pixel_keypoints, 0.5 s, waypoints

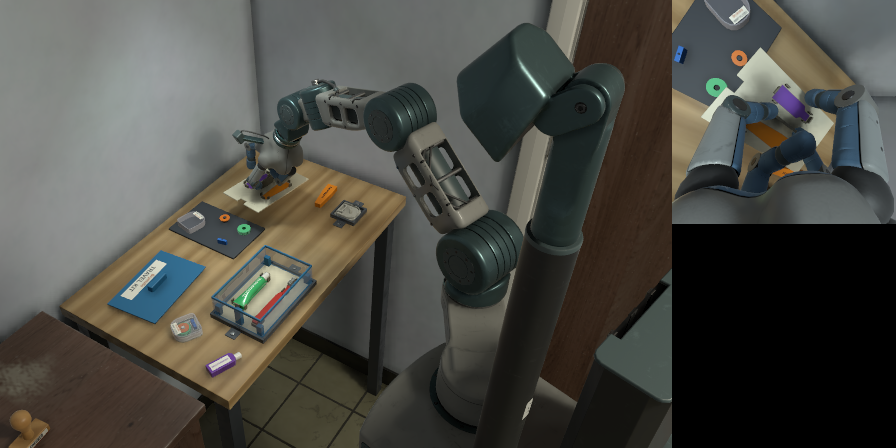R -162 -105 1596, -34 49 80, 65 -50 58, 35, tips 0 -24 157, 49 0 157, 0 30 159, 24 0 99. Base. Camera 1827, 0 -76 -65

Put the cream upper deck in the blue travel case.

R445464384420520390433503387t500507497i499500499m500489496r500500500 B500500500
